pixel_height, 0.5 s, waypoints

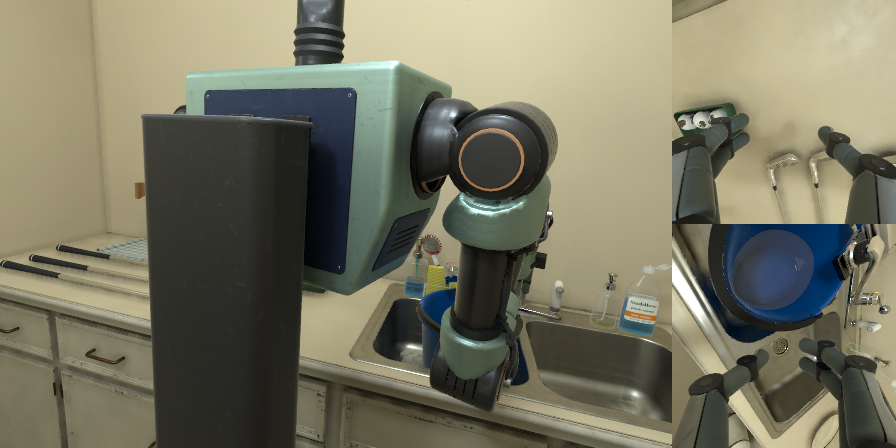R 416 316 819, 27 86 42, 47 -50 73, 32, tips 0 -25 145, 12 24 146, -12 24 146. L -85 371 1105, 9 99 15, -54 17 -83, 76, tips 0 47 146, 12 -46 146, -12 -46 147. Base. Camera 510, 1 21 98, 100 -6 0

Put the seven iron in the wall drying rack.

R515294194500500500501i500500500m500501500 L298265137500500500501t500500500i500500500m500499500 B471645530
